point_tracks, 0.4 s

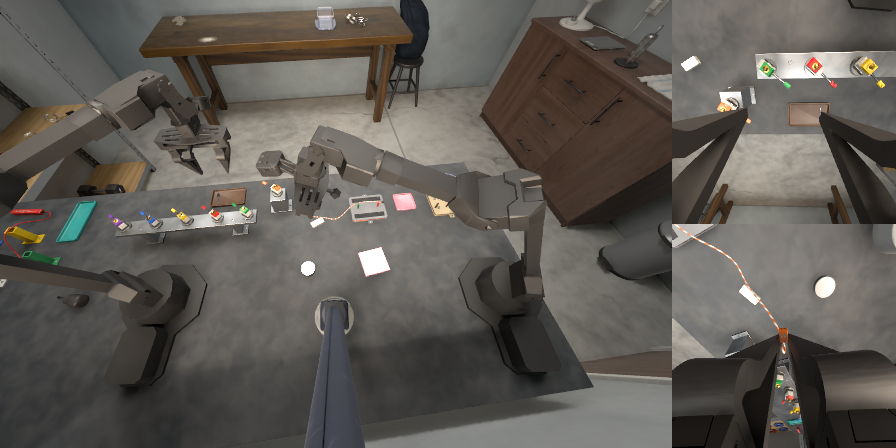R -68 -40 553, -21 47 85, -17 84 -51, 6. L -313 -141 573, 3 52 85, -100 5 0, 66. Camera 653, 0 -51 -86
0: (313.9, 174.9, 0.450)
1: (308.6, 202.6, 0.560)
2: (306.2, 211.2, 0.546)
10: (184.4, 126.0, 0.471)
11: (195.8, 168.8, 0.573)
12: (229.4, 167.0, 0.573)

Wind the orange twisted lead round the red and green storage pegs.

0: (344.3, 194.5, 0.464)
1: (345.1, 229.6, 0.558)
2: (343.8, 236.1, 0.543)
